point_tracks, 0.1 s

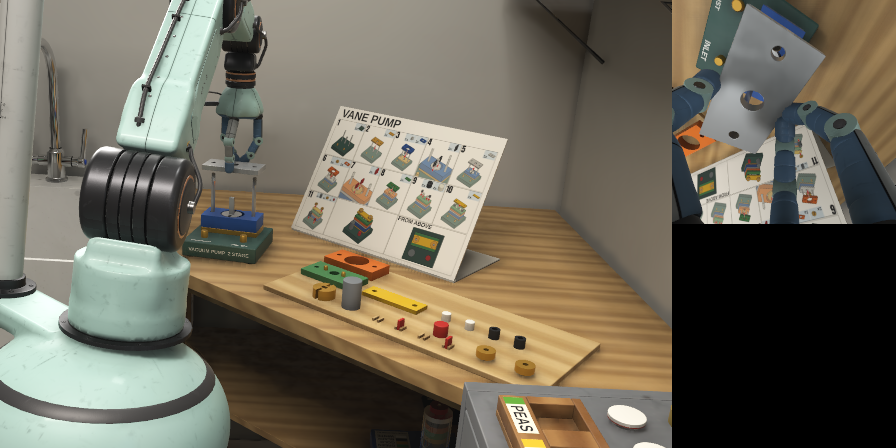R -198 -132 1607, -6 95 31, 17 -30 94, 35, tips 0 -64 146, 5 4 146, -5 4 146. Base. Camera 558, 7 -95 -31
0: (239.2, 99.8, 1.570)
1: (233.9, 161.4, 1.581)
2: (241.6, 155.5, 1.633)
3: (0.000, -0.064, 0.146)
4: (0.005, 0.004, 0.146)
5: (-0.005, 0.004, 0.146)
base: (0.000, 0.000, 0.000)

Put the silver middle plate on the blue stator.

0: (239.4, 100.3, 1.569)
1: (233.6, 162.2, 1.578)
2: (241.9, 155.7, 1.635)
3: (0.000, -0.030, 0.143)
4: (-0.024, -0.014, 0.119)
5: (0.024, -0.014, 0.119)
